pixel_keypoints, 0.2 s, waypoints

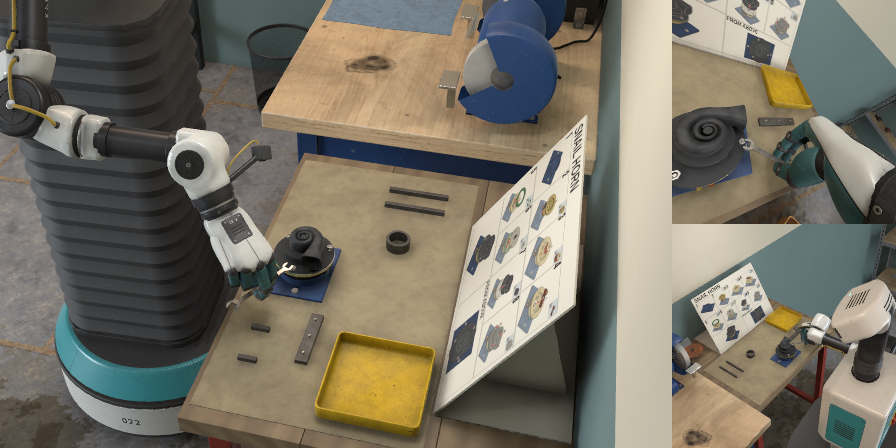R -120 96 1359, 6 74 67, 60 51 -62, 3, tips 15 36 124, 24 53 125, 7 56 126, -10 43 56, -22 42 51. Base. Camera 1010, 0 -76 -65

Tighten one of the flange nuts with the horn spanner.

R414500507421578506427588507t502511497i498495498m500495498r500500500l501499500 B500500500
